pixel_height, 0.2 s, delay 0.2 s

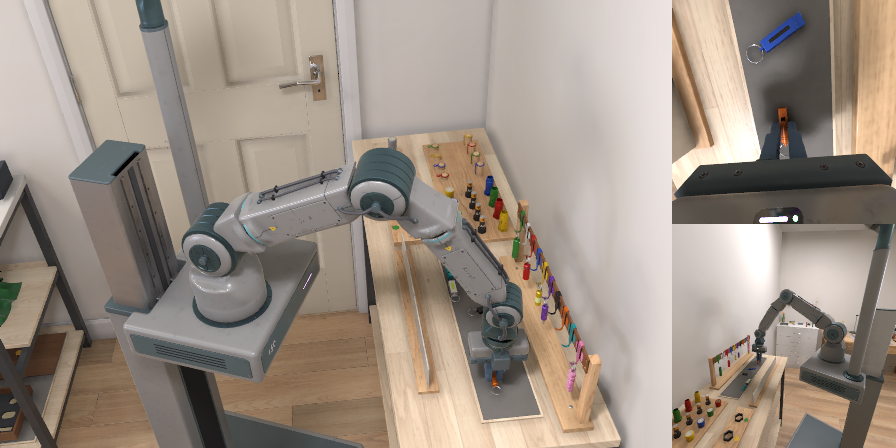R 238 1195 979, 0 100 9, 100 0 2, 11. Base. Camera 1218, -5 62 78, 100 7 0

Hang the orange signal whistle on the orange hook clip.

R498361060497475478489 B500500500
